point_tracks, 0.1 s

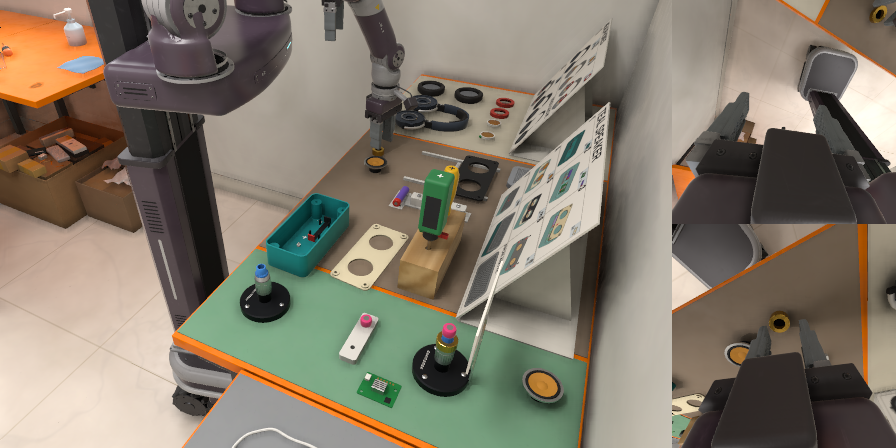R 120 -220 1299, 0 79 62, 63 -47 61, 42. L -4 -527 1349, 0 79 61, -20 60 -77, 94. Base. Camera 1462, 0 -79 -61
0: (383.7, 95.4, 1.225)
1: (373.8, 143.3, 1.280)
2: (387.6, 134.4, 1.318)
10: (333.4, -18.9, 1.276)
11: (329.0, 35.6, 1.305)
12: (337.4, 23.1, 1.394)
base: (0.000, 0.000, 0.000)

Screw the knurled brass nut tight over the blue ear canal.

0: (383.4, 95.7, 1.223)
1: (373.5, 143.6, 1.278)
2: (387.3, 134.7, 1.316)
10: (333.3, -19.3, 1.275)
11: (328.9, 35.2, 1.304)
12: (337.3, 22.7, 1.393)
